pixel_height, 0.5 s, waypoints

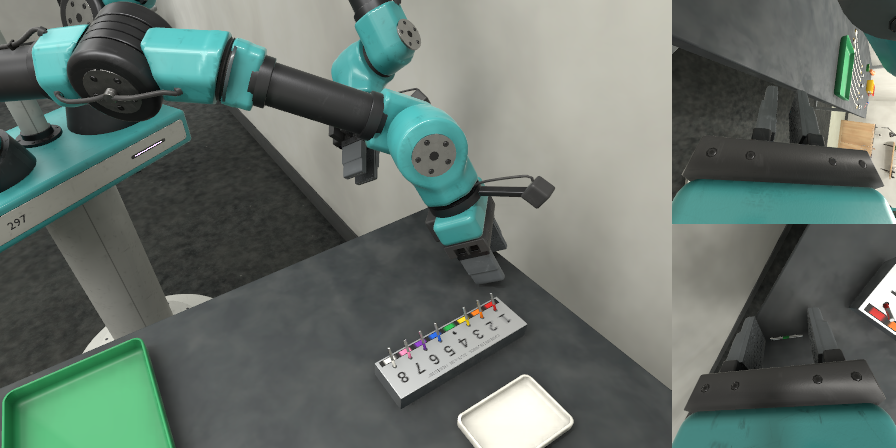R 181 447 451, 48 86 -16, -32 0 -95, 50. L 14 393 596, -6 50 -86, -63 -69 -35, 17. Camera 467, -4 64 77, 100 6 0

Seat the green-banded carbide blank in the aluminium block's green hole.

R487258018500500500451 L360171075
